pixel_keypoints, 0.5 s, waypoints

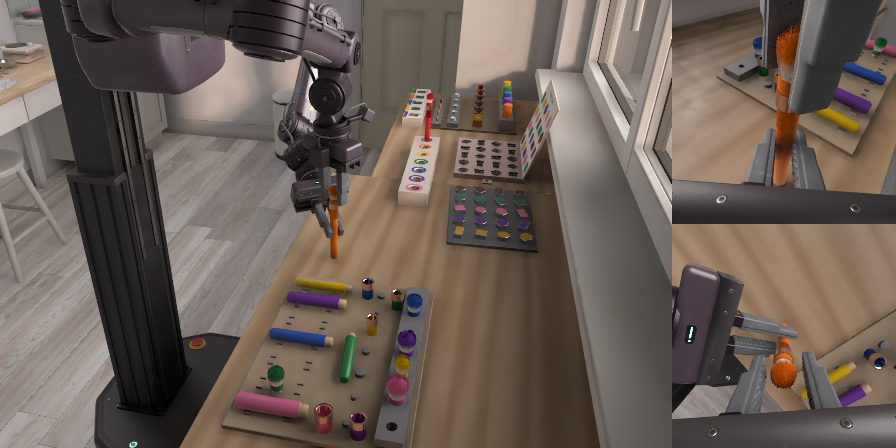R -4 -56 1196, 3 86 51, 72 34 -61, 33. L -4 12 1234, 33 79 -52, -93 18 -31, 14. Base. Camera 692, 0 -87 -50

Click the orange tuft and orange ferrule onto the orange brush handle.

R494332471487415473505427471 L480438502493506504503503501 B500500500
